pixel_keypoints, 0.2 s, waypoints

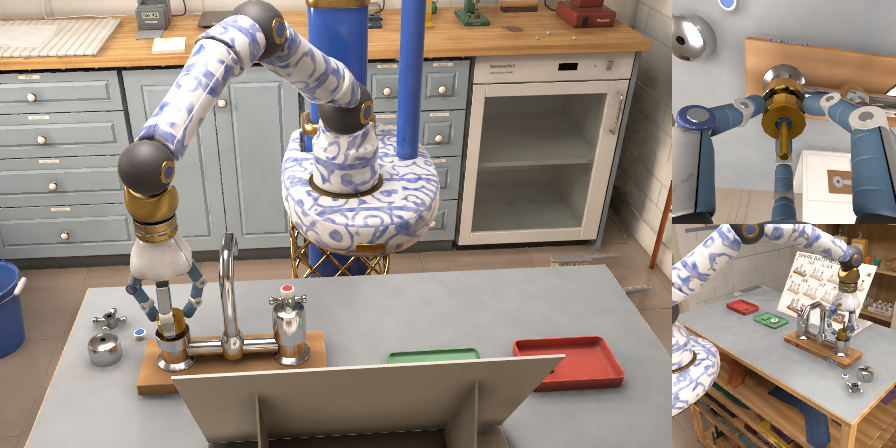R -252 142 1077, 1 87 50, 94 16 -29, 41, tips 0 -28 146, 24 15 146, -25 14 146. Base. Camera 1616, -1 -86 -51

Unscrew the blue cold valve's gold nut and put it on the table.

R324538500324623511346652489t500499500i501500500m499500500 B500500500
